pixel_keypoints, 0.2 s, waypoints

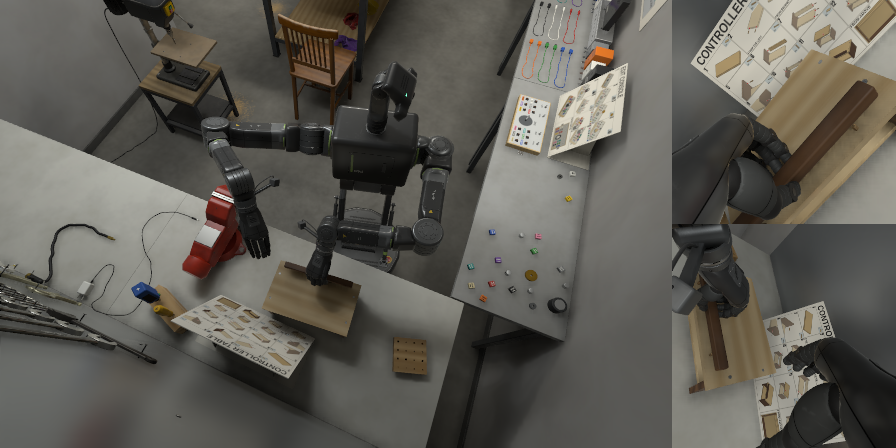R -249 50 1127, -15 47 87, 44 82 -37, 96, tips 15 -9 124, 21 103 125, 4 103 125, -13 103 121, -28 101 104. L -63 181 1237, 12 45 88, 50 -80 34, 16, tips 15 -32 124, 21 -64 125, 4 -61 125, -12 -58 122, -28 -60 109. Base. Camera 1380, -1 -41 -91

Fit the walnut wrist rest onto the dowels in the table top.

R422495500418500500430543500t501500500i500500500m500500500l500501499 L476556501483570499480577503t500476491i499515495m501508496r501503499l500500500 B500500500
